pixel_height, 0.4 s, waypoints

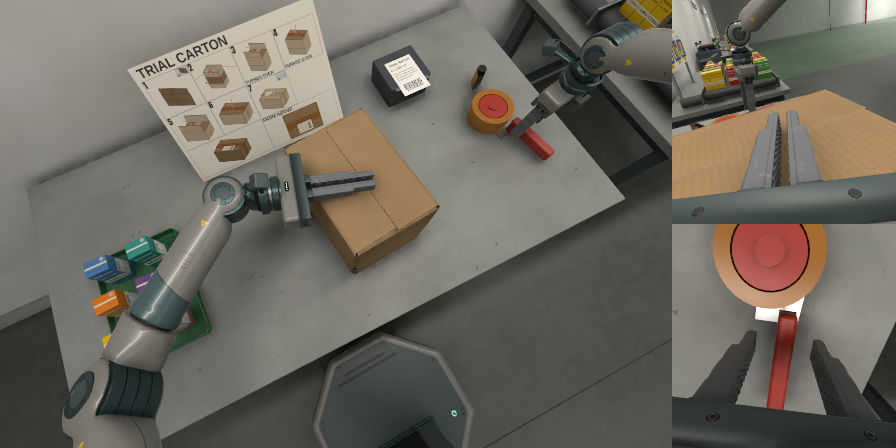R 459 749 494, -5 100 7, 81 0 58, 61. L 38 575 264, 97 13 19, 19 1 -98, 8. Base. Camera 807, -4 95 30, 100 4 0

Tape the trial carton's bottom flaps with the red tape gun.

R520130024500499500500 L366181225500500502501 B500500500
